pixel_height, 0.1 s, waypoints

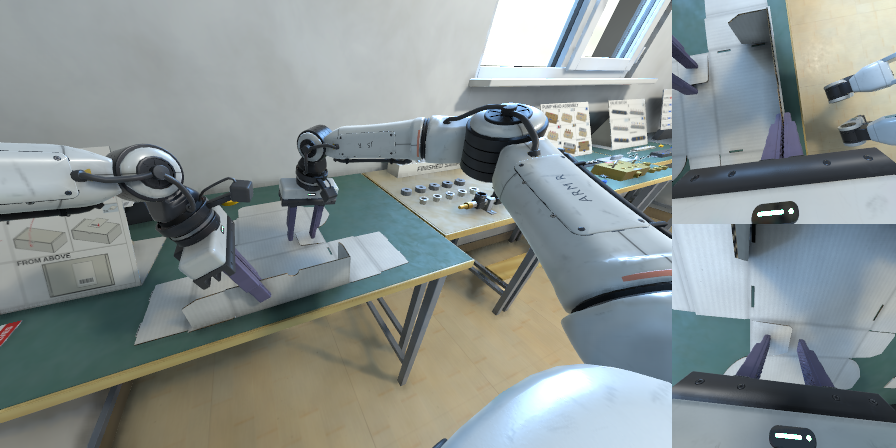R -95 359 500, -22 96 15, -92 -15 -37, 51. L -139 335 281, 32 94 13, 36 1 -93, 3. Base. Head -32 33. Camera 385, 0 55 84, 100 0 0

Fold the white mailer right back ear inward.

R300227045499500501499 L262295039499500500497 B500500500
